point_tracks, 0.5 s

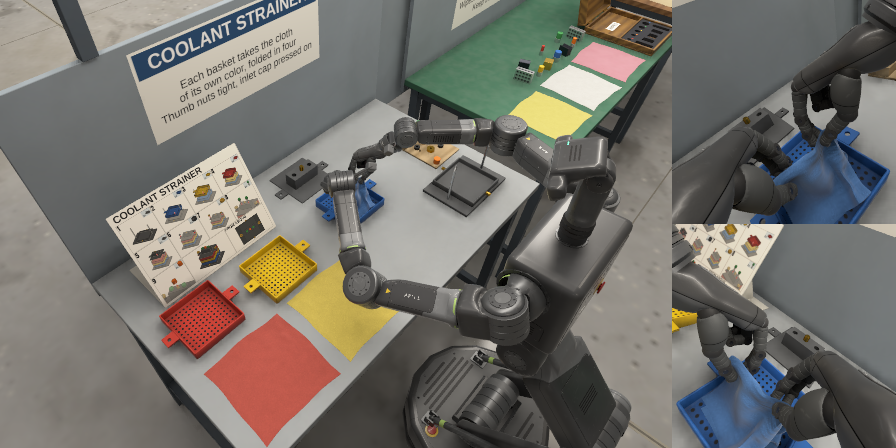R 77 -143 1577, -16 82 55, -92 -33 22, 0, tips 17 42 122, 24 56 126, 7 56 125, -10 43 56, -22 42 51. L 28 -94 1543, 24 50 83, 44 70 -55, 3, tips 16 -38 125, 24 -57 126, 7 -54 126, -10 -40 64, -21 -40 58. Base. Camera 1188, 0 -66 -75
0: (365.9, 145.6, 1.511)
1: (361.5, 179.9, 1.575)
2: (355.7, 178.1, 1.579)
3: (0.017, 0.042, 0.122)
4: (0.024, 0.056, 0.126)
5: (0.007, 0.056, 0.125)
6: (-0.010, 0.043, 0.056)
7: (-0.022, 0.042, 0.051)
10: (334.7, 171.4, 1.443)
11: (345.4, 196.0, 1.536)
12: (342.2, 191.2, 1.549)
13: (0.016, -0.038, 0.125)
14: (0.024, -0.057, 0.126)
15: (0.007, -0.054, 0.126)
16: (-0.010, -0.040, 0.064)
17: (-0.021, -0.040, 0.058)
base: (0.000, 0.000, 0.000)

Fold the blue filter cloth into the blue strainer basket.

0: (359.7, 147.3, 1.539)
1: (355.6, 181.0, 1.603)
2: (350.0, 179.1, 1.607)
3: (0.024, 0.088, 0.089)
4: (0.017, 0.029, 0.110)
5: (0.004, 0.031, 0.109)
7: (-0.021, 0.042, 0.051)
10: (329.2, 172.6, 1.466)
11: (339.8, 196.5, 1.561)
12: (337.0, 192.3, 1.572)
13: (0.015, -0.040, 0.124)
14: (0.023, -0.056, 0.125)
15: (0.007, -0.053, 0.125)
17: (-0.021, -0.040, 0.059)
